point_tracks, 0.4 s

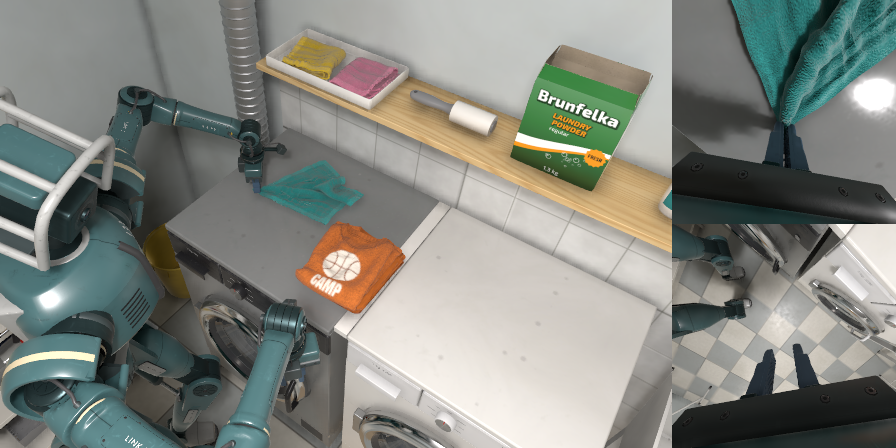R -89 309 1059, -1 67 74, 97 -17 17, 26. L -241 -111 1602, -2 67 74, 7 74 -67, 4. Base. Camera 1998, 1 -66 -75
0: (287.1, 346.7, 0.970)
1: (279.6, 378.5, 1.055)
2: (301.8, 373.5, 1.063)
10: (252.2, 156.7, 1.513)
11: (256.0, 189.4, 1.594)
12: (256.2, 183.9, 1.610)
base: (0.000, 0.000, 0.000)

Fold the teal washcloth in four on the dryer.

0: (287.1, 346.6, 0.970)
1: (279.7, 378.5, 1.055)
2: (301.9, 373.5, 1.063)
10: (235.9, 159.6, 1.504)
11: (240.7, 192.3, 1.585)
12: (240.9, 186.9, 1.601)
